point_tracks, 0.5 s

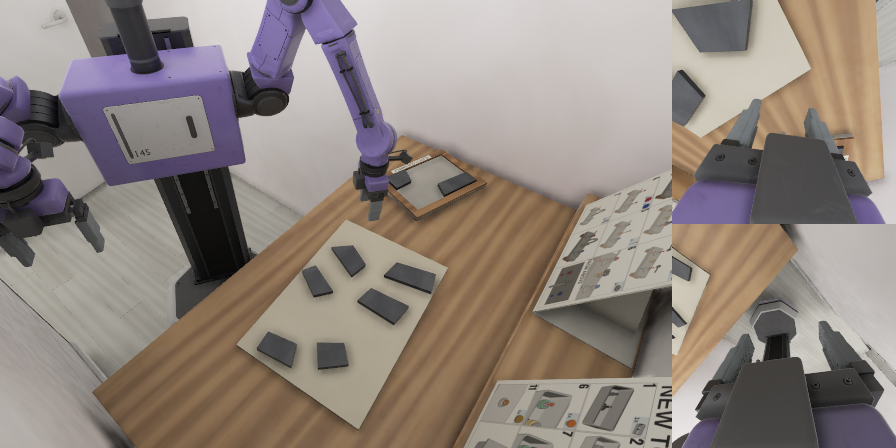R -443 40 623, -2 68 73, -95 20 -22, 94. L 88 -46 1003, -1 68 73, -23 -71 66, 64. Base. Camera 1564, 2 -68 -73
0: (18.8, 193.1, 0.535)
1: (100.0, 240.2, 0.636)
2: (22.0, 255.5, 0.611)
10: (372.5, 169.2, 0.916)
11: (364.1, 194.6, 1.031)
12: (373.5, 216.6, 0.976)
base: (0.000, 0.000, 0.000)

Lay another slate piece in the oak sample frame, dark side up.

0: (18.6, 193.3, 0.535)
1: (100.0, 240.2, 0.636)
2: (22.0, 255.6, 0.611)
10: (340.5, 207.9, 0.825)
11: (339.2, 230.8, 0.941)
12: (339.0, 258.0, 0.883)
base: (0.000, 0.000, -0.001)
